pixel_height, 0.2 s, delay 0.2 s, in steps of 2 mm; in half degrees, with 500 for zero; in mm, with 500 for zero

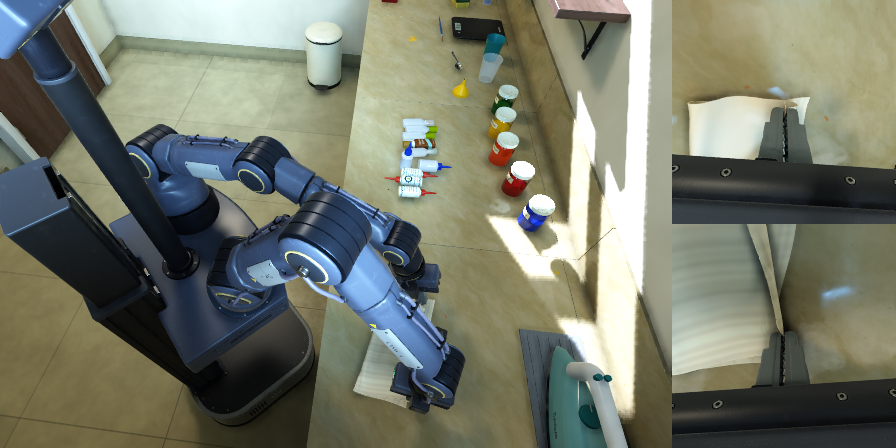R 174 852 158, 0 100 0, 96 1 -29, 2. L 217 841 372, 36 93 -11, 89 -37 -27, 2. Camera 1706, 1 82 57, 100 -2 0

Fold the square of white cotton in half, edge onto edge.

R405389439500500500498 L420297433500500500498
